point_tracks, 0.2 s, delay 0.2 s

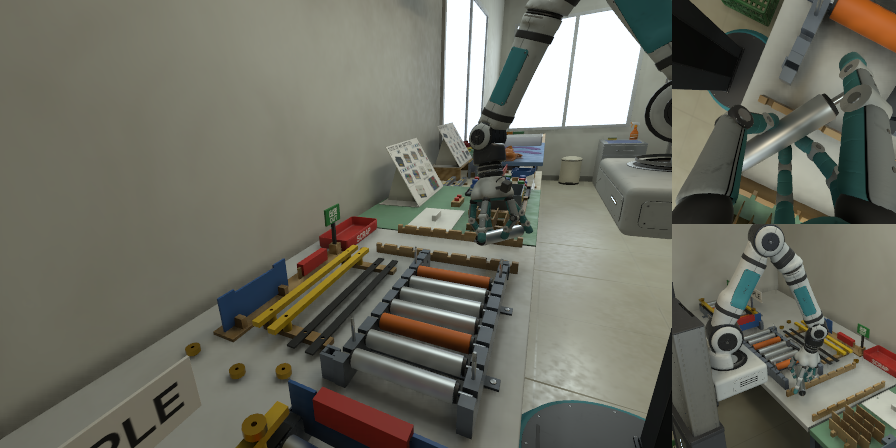R 415 27 864, 9 100 2, -48 2 87, 29, tips 0 -23 146, 94 -30 143, 11 19 145, -12 19 145, -95 -31 142. Base. Camera 421, -8 -95 -31
0: (490.6, 187.2, 0.861)
1: (503.0, 233.2, 0.843)
2: (486.1, 233.1, 0.886)
3: (0.000, -0.023, 0.146)
4: (0.094, -0.030, 0.143)
5: (0.011, 0.019, 0.145)
6: (-0.012, 0.019, 0.145)
7: (-0.095, -0.031, 0.142)
base: (0.000, 0.000, 0.000)

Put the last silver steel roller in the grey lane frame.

0: (478.9, 189.5, 0.847)
1: (481.0, 236.4, 0.823)
2: (474.1, 236.5, 0.857)
3: (0.000, -0.010, 0.139)
4: (0.090, -0.029, 0.145)
5: (0.011, 0.008, 0.141)
6: (-0.012, 0.008, 0.141)
7: (-0.090, -0.029, 0.145)
